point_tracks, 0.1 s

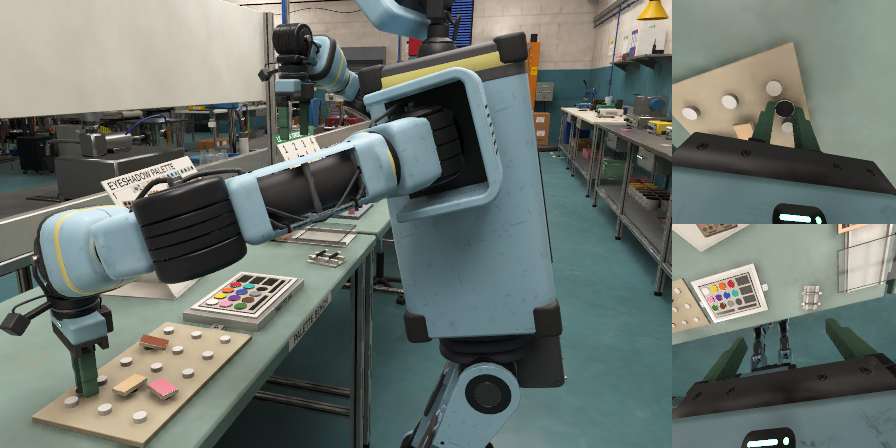R -98 -217 1229, 0 96 27, 31 -25 92, 110. L -382 244 794, 0 97 26, -67 -19 72, 25. Base. Camera 467, 0 -97 -26
0: (292.7, 78.9, 1.197)
1: (282.8, 134.0, 1.169)
2: (303.8, 129.0, 1.288)
10: (75.2, 309.9, 0.762)
11: (81.0, 376.2, 0.810)
12: (90.7, 388.2, 0.778)
base: (0.000, 0.000, 0.000)

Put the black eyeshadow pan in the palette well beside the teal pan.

10: (74.4, 304.3, 0.760)
11: (80.6, 371.4, 0.806)
12: (89.6, 382.5, 0.776)
